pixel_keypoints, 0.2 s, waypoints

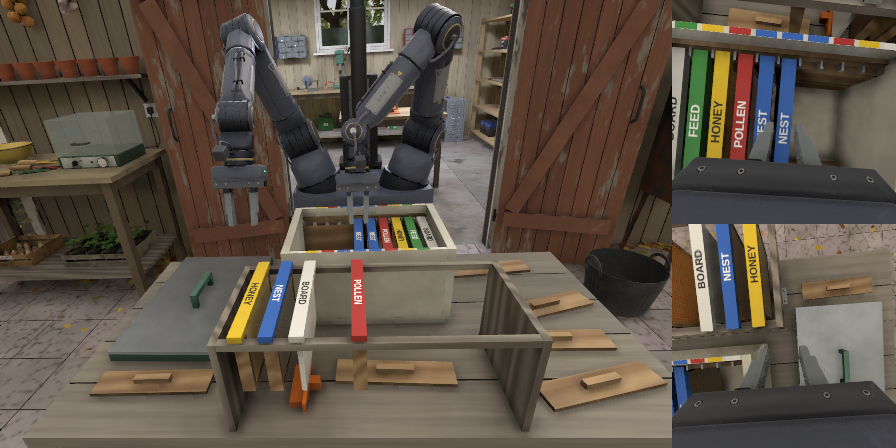R -208 -8 814, 4 99 14, -100 3 6, 40. L 60 -13 965, 4 99 9, -100 3 5, 27. Base. Camera 639, -5 -90 -43

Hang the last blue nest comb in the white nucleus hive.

R418424466435507463408509463 L529404481522474481539473481 B500500500
